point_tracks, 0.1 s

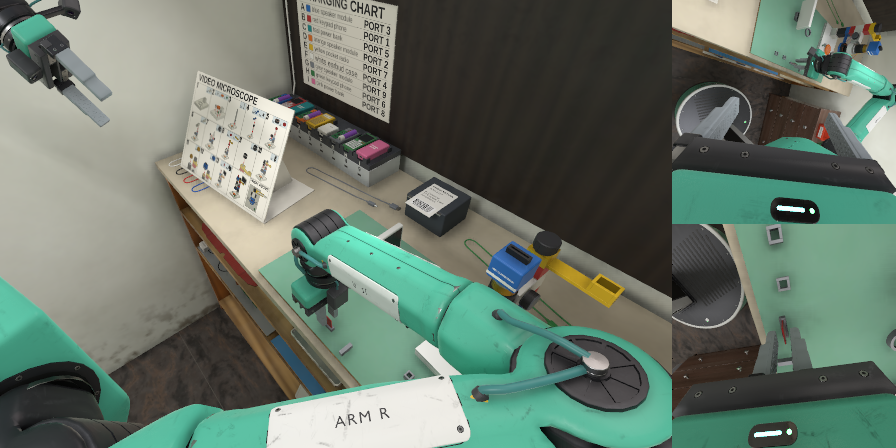R -17 174 694, 3 73 68, 77 -45 45, 17. L -378 -190 578, 64 69 34, 55 -9 -83, 110. Camera 651, -3 -73 -68
0: (323.3, 273.5, 0.612)
1: (318.8, 318.8, 0.685)
2: (333.7, 308.0, 0.702)
10: (29.7, 39.6, 0.537)
11: (99.2, 88.2, 0.524)
12: (98.8, 118.2, 0.632)

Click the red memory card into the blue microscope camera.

0: (323.8, 277.0, 0.618)
1: (319.3, 321.5, 0.691)
2: (334.0, 310.8, 0.708)
10: (29.6, 39.7, 0.537)
11: (99.1, 88.2, 0.524)
12: (98.8, 118.2, 0.632)
